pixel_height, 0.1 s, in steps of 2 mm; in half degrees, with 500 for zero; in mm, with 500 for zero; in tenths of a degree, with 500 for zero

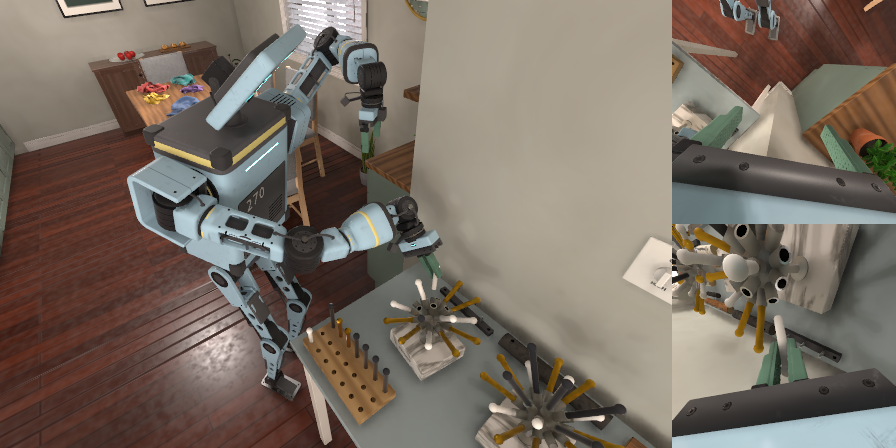R 240 754 666, 44 75 -50, -60 66 45, 11. L 87 526 1057, 0 100 0, 39 0 92, 110. Base. Camera 1742, -4 64 77, 100 6 0

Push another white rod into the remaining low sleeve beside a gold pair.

R435275492498501500489 L370140608
